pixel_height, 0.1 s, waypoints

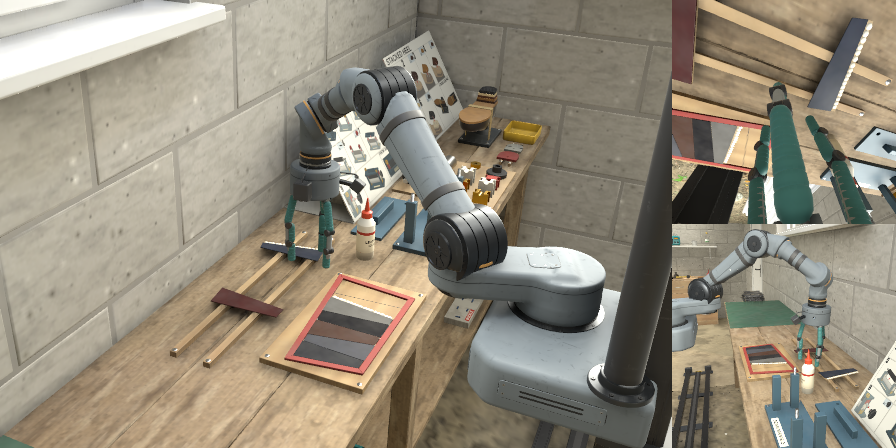R -23 798 1442, 0 100 -6, -61 5 79, 75. Base. Camera 855, 1 45 89, 100 -3 0

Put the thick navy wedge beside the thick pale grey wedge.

R295239057499494503500 B500499500
